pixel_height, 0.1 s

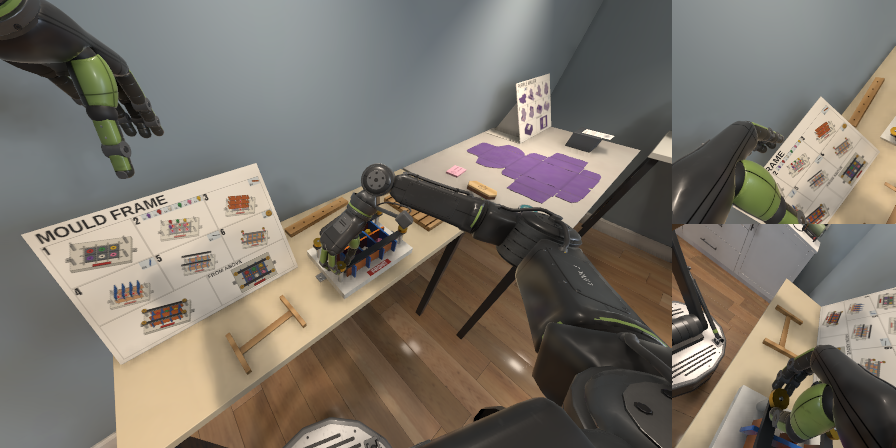R 12 462 356, 1 100 0, -84 1 -54, 18, tips 14 29 124, 25 62 126, 6 62 125, -10 40 61, -21 40 55. L -244 126 282, 0 100 0, 29 0 -96, 96, tips 15 12 123, 21 -106 124, 4 -106 125, -13 -107 122, -28 -104 102. Base. Camera 550, 0 68 74, 100 0 0

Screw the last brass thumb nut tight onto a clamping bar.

R340264087500519500485t504521493i497488496m499492496r500500498l500500498 L138144424500500500500 B500500500
